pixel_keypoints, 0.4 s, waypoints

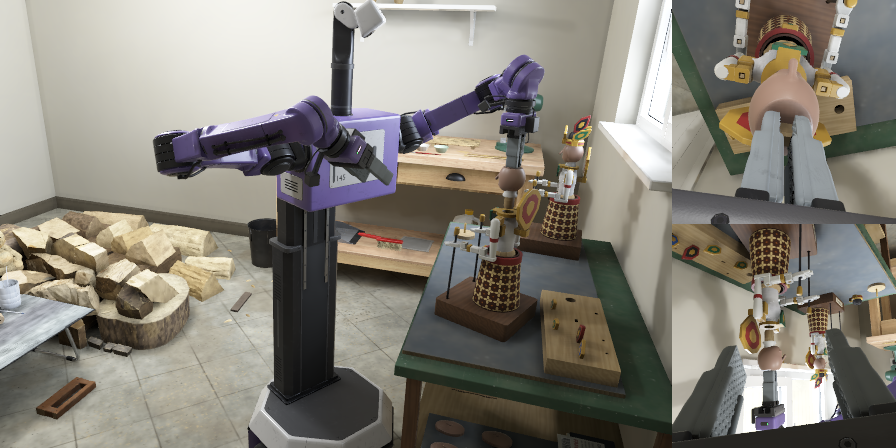R 82 -103 1147, 64 45 63, -64 -14 75, 61. L 443 -154 1338, 0 95 32, 67 -23 70, 9. Base. Camera 750, 3 -94 -34

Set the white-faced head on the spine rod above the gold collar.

R502382500 L684337498678408498675410502 B500500500
